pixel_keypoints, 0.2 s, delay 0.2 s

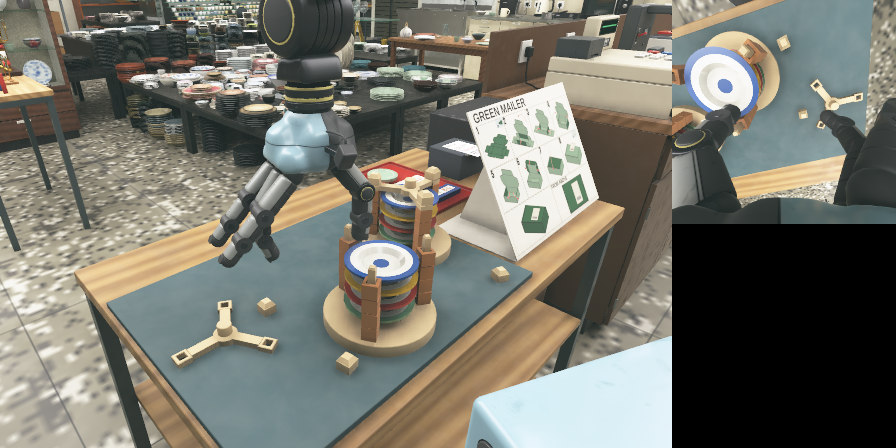R -31 18 630, 1 91 41, -90 19 -39, 111, tips 0 -72 176, 30 125 157, 0 62 178, -30 125 157. Camera 480, 0 -88 -47

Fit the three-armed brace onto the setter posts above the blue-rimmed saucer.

R394456492436567481362581520t500514500i500499501m500482500r500500500
